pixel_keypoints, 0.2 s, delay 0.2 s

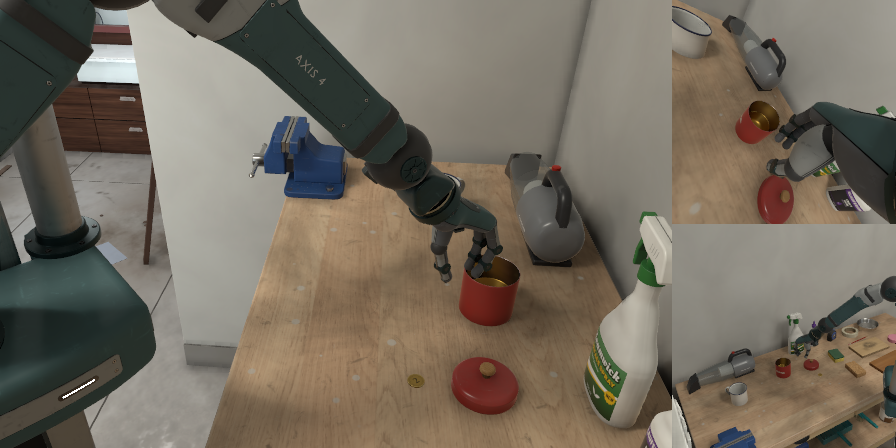R 175 64 833, 2 84 54, 93 -22 31, 27, tips 15 26 124, 24 68 125, 6 68 125. Camera 1434, 1 -85 -53

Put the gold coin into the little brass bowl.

R588521447575636457609618452t500500500i500500500m500500500
